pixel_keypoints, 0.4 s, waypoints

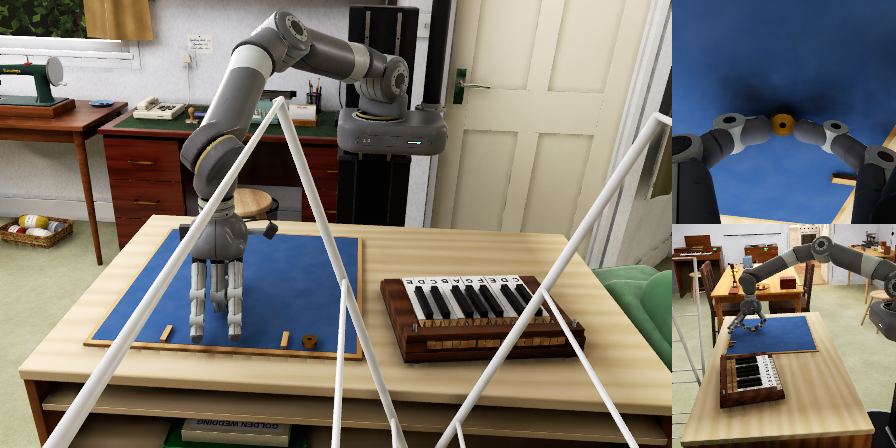R -208 139 994, -4 91 42, 11 42 -90, 18, tips 0 -23 158, 30 124 158, 0 19 160, -30 125 157. Base. Camera 570, 3 -91 -42

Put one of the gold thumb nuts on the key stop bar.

R383522499387605492386615506t500510495i500487510m500486493r500487511 B500500500
